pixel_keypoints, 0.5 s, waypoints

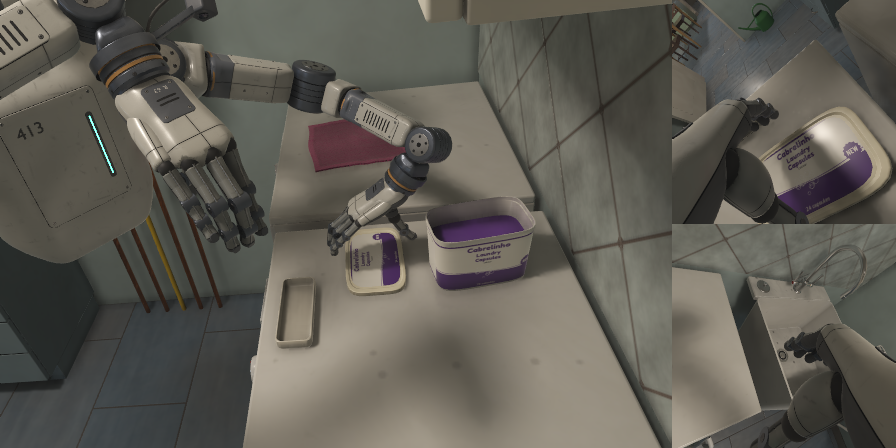R -120 -18 563, 11 79 61, 70 37 -61, 96, tips 15 -12 123, 21 106 124, 4 106 125, -13 107 122, -28 104 102. L 68 32 1004, 12 81 58, 99 -9 -7, 96, tips 15 25 116, 21 -116 118, 4 -118 119, -12 -117 115, -28 -116 94. Camera 690, -11 -79 -61

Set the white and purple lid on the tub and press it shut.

R353313500 L531468523567544520506550522t500492503i500503502m500502500r500501500l500502502
